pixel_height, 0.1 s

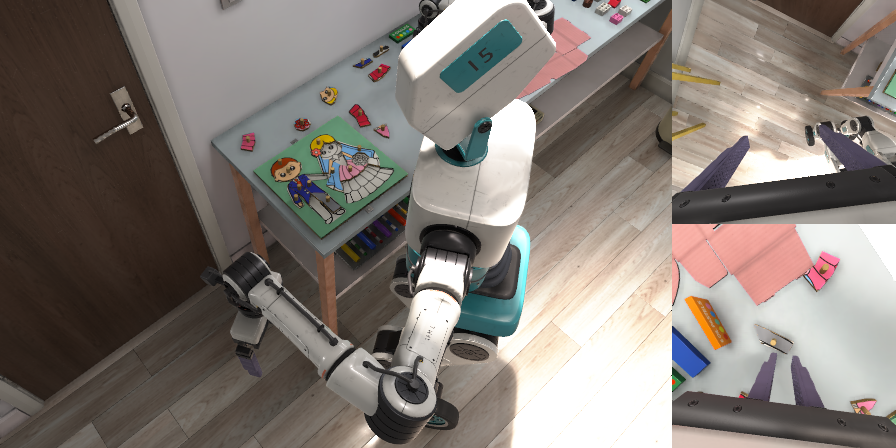R 250 1247 1374, 0 100 -1, -15 -1 -99, 27. L -156 1037 410, 0 100 0, 28 0 96, 128. Base. Camera 1304, -2 84 54, 100 2 0

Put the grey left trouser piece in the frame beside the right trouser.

R429071054501514500500 L267337267
